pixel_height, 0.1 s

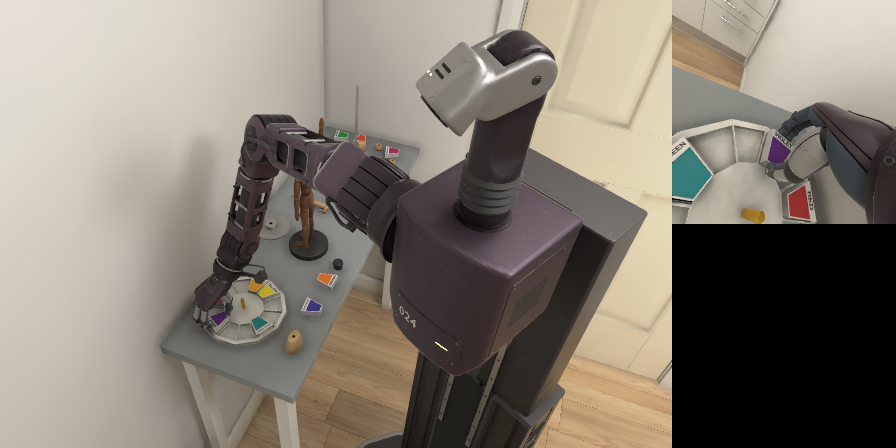R -264 1008 749, 1 100 0, -76 0 -65, 37, tips 12 14 104, 20 64 105, 6 64 105, -9 36 47, -18 35 42. Base. Camera 1042, 0 69 72, 100 0 0

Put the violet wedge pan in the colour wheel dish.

R217319027500500500486t501518496i499491498m500492498r500500500l500500500 B500500500
